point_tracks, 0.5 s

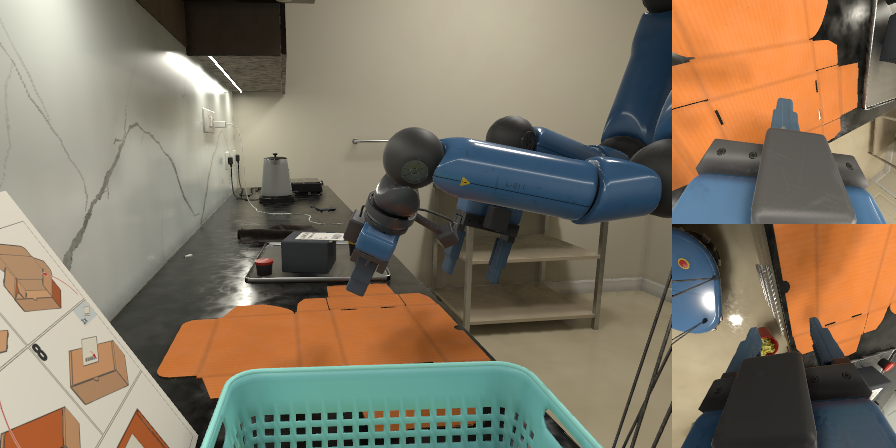R 227 78 767, -24 96 15, -96 -22 -15, 70. L 33 92 690, -28 78 56, 28 -49 82, 0. Base. Camera 1167, -1 -98 -18
0: (490.7, 200.4, 0.750)
1: (494.3, 274.6, 0.774)
2: (445.2, 263.8, 0.760)
10: (383.9, 222.0, 0.622)
11: (358.4, 279.8, 0.698)
12: (355.2, 287.7, 0.682)
base: (0.000, 0.000, 0.000)

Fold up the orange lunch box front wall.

0: (477.7, 199.8, 0.756)
1: (481.4, 273.5, 0.780)
2: (432.6, 262.6, 0.766)
10: (384.2, 221.9, 0.622)
11: (358.7, 279.7, 0.698)
12: (355.5, 287.6, 0.682)
base: (0.000, 0.000, -0.001)
